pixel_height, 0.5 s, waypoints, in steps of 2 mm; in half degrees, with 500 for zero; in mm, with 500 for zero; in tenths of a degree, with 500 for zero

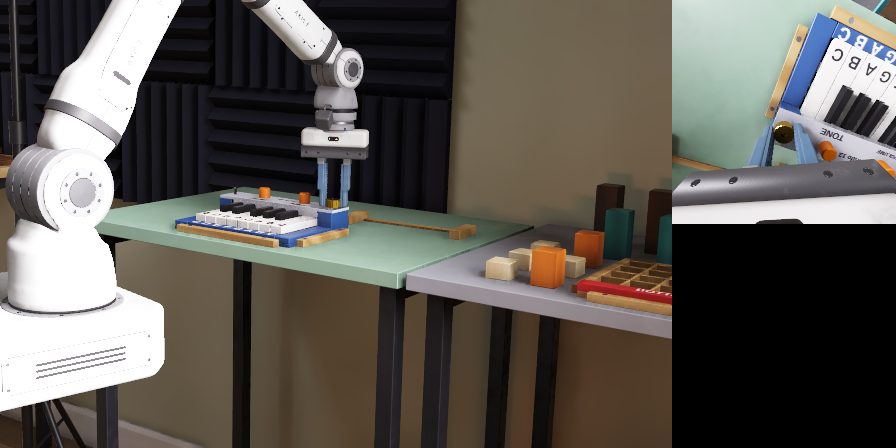R 3 278 1710, 0 100 -1, -99 0 13, 25. Base. Camera 1119, 0 18 98, 100 -3 0

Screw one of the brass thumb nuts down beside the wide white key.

R333198421500547500515
